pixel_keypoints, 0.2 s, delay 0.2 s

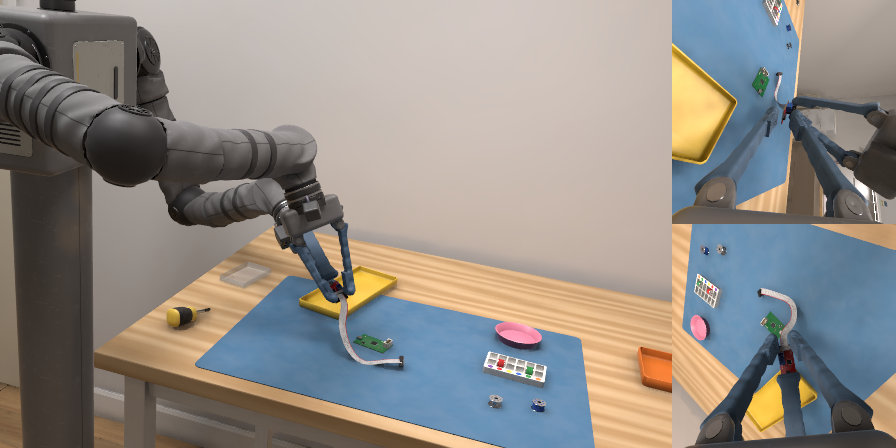R 6 115 1139, 34 93 13, -90 36 -23, 16. L -14 100 1196, 43 66 -62, -7 -66 -75, 18. Camera 548, 10 -95 -30

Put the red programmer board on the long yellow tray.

R479502500508595499497601502 L468522491494579491495598491
